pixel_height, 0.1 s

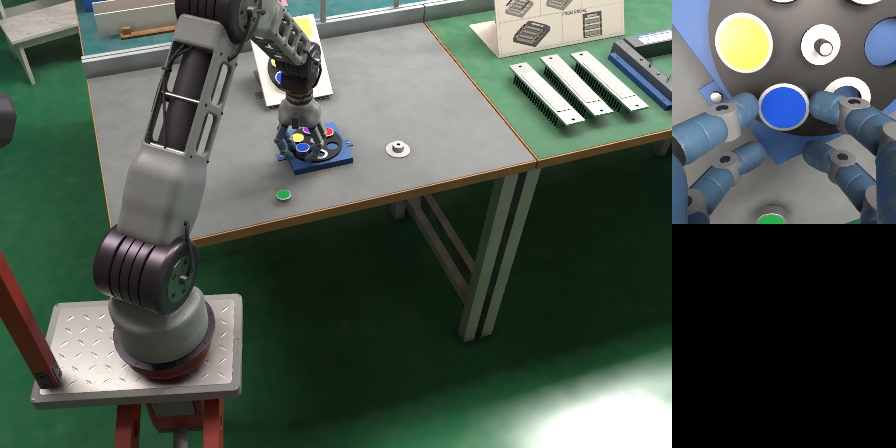R -67 1043 1246, 0 100 0, 99 0 -16, 30, tips 18 -23 147, 18 23 147, -18 20 146, -18 -21 146. Base. Camera 1084, 1 72 70, 100 -1 0

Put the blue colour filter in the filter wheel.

R300150039500500500499t500500501i500501500m500500500r500500500 B500500500
